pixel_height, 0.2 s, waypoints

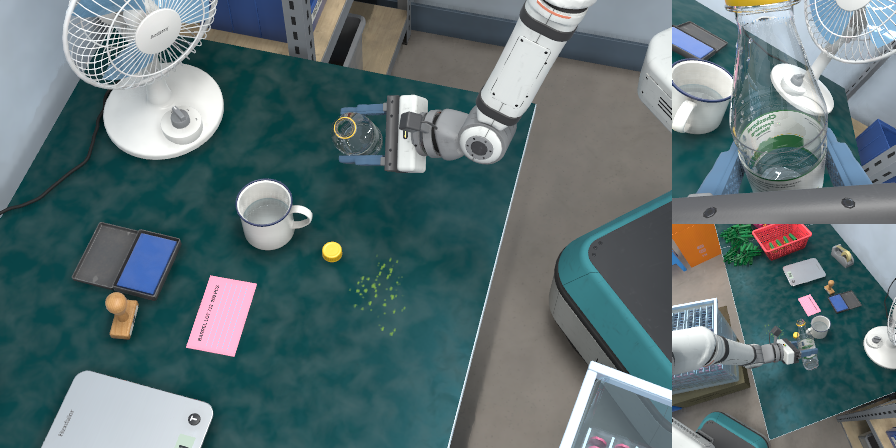R -47 1225 957, -89 35 29, 7 -53 84, 61. Camera 1364, -5 84 54, 100 6 0

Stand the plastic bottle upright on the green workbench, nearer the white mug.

R388144142459479505494
